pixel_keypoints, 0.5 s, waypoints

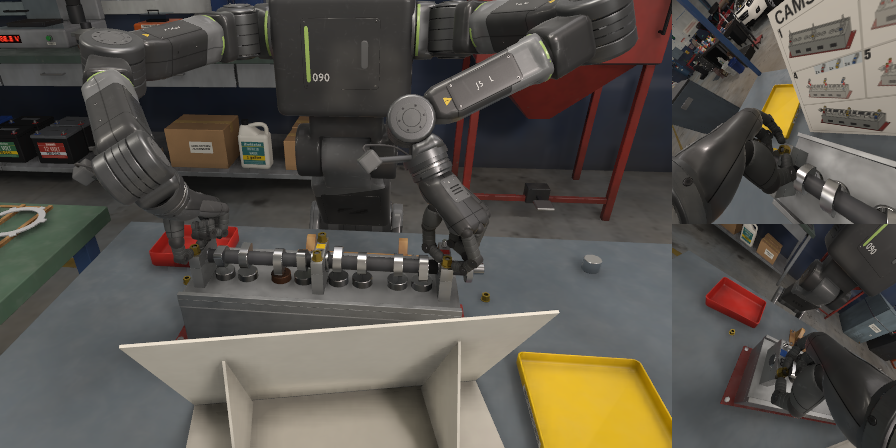R -219 48 770, 2 86 50, 32 -48 81, 8, tips 19 30 107, 19 61 109, 7 45 63, -10 43 56, -22 42 51. L 169 64 723, 2 86 50, -66 -37 66, 8, tips 18 -30 107, 19 -62 109, 6 -45 63, -10 -43 56, -22 -41 51. Base. Camera 582, -2 -86 -50

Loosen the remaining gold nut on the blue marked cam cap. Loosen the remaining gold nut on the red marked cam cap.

R347442497349546510371542483t499500499i499503499m500499511r500498508l501497507 L619456496613554503609572493t499501499i499497499m500501511r500502508l501502507 B500500500
